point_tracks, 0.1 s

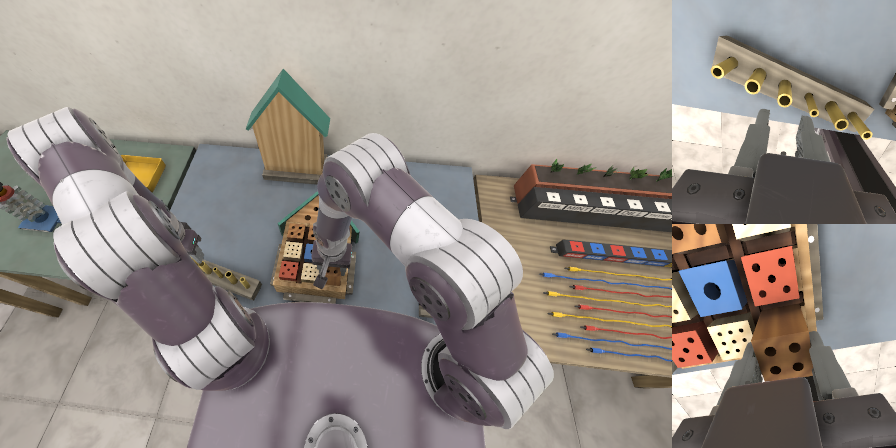R -10 123 850, 0 49 87, 99 10 -5, 49. L -395 89 845, -1 49 87, 99 10 -5, 30. Base. Camera 1760, 0 -49 -87
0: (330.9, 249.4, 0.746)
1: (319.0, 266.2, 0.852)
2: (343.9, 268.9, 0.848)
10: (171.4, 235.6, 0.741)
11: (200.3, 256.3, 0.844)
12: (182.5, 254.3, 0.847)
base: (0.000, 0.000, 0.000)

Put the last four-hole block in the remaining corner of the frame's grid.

0: (330.9, 249.4, 0.745)
1: (321.2, 266.4, 0.851)
2: (341.6, 268.5, 0.848)
